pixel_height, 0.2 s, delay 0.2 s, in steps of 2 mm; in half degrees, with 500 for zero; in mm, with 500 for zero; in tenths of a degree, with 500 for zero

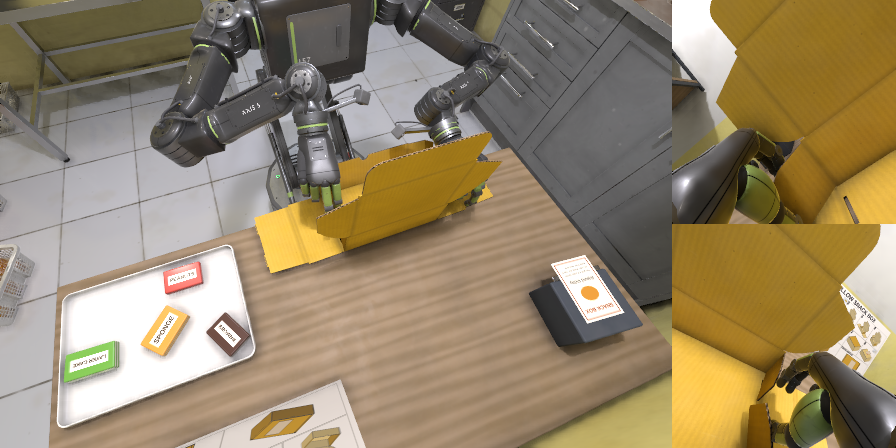R -11 546 344, 3 98 -18, 19 -18 -97, 41, tips 14 19 124, 24 75 125, 6 76 125, -10 40 67, -22 39 60. L 283 576 357, 23 79 -57, -29 61 73, 40, tips 13 10 123, 18 -35 106, 4 -55 125, -10 -40 66, -21 -39 60. Base. Camera 1447, 1 89 46, 100 -1 0

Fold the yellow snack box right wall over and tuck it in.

R345186443513482504499t502501501i499500500m500499500r500500500l500500500 L459205427497499498501t503502500i499502498m500500500r500500501l500500500 B500500500
